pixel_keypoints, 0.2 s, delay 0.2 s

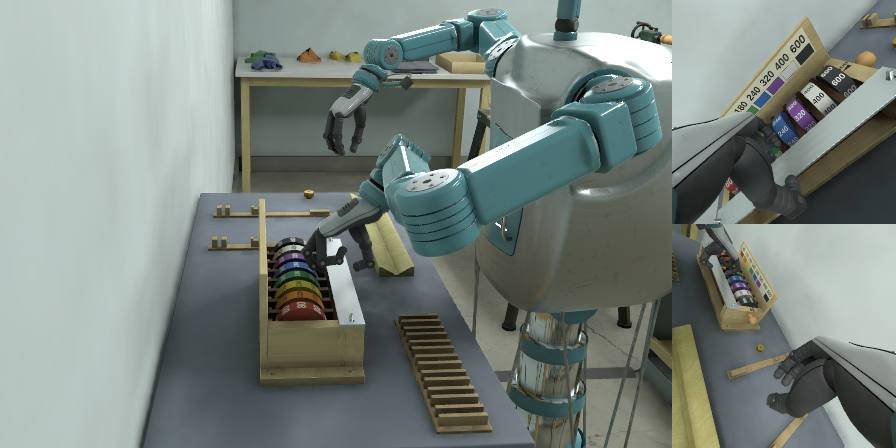R 23 -168 1657, -3 94 34, -81 18 -56, 22, tips 15 28 125, 24 65 126, 6 65 126. L 6 85 1283, 0 96 28, 99 -5 16, 30, tips 16 -15 107, 16 -78 108, 6 -44 74. Base. Camera 601, 3 -94 -34

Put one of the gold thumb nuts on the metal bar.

R488327472498406478477413468t500491500i500509500m500510500 L504427466518532466491534468t500500500i500500500m500500500 B500500500
